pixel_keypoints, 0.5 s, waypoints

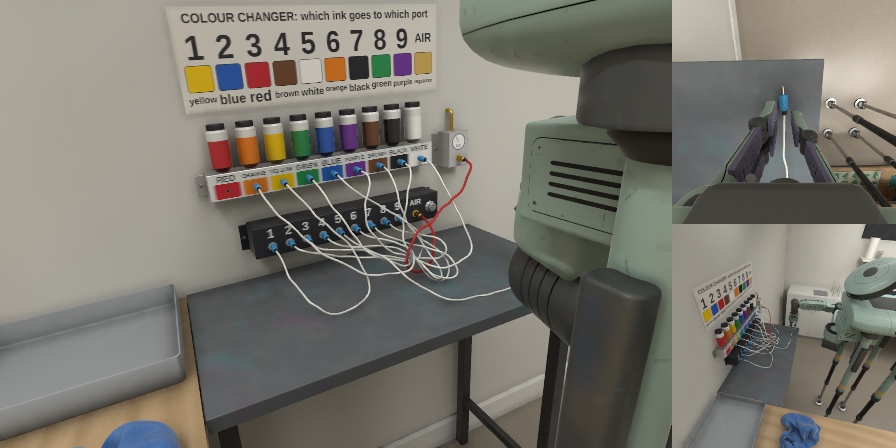R 449 63 822, 20 91 37, 37 28 -88, 18. Base. Camera 416, -8 -94 -33

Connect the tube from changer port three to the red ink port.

R713484509703556512723567507 B500500500
